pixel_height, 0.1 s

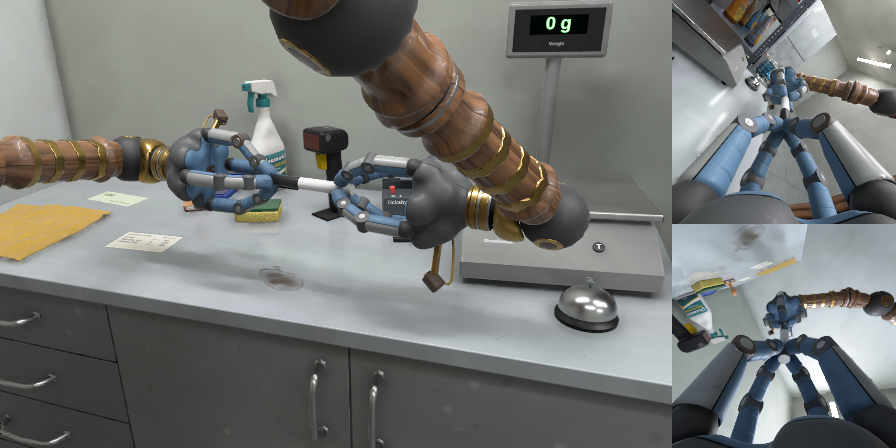R 9 253 778, -89 0 45, -20 -89 -40, 11, tips 0 -15 178, 15 1 178, -2 16 178, -15 -1 178. L -115 251 839, 90 3 -44, 6 -100 7, 2, tips 0 9 176, 12 -1 178, 0 -13 178, -13 -1 177. Camera 430, -1 36 93, 100 3 0

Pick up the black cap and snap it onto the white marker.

R339187179500499500489t502522486i469499478m502469479r532501478 L272180178501501500498t500502501i497501499m500504498r503501499
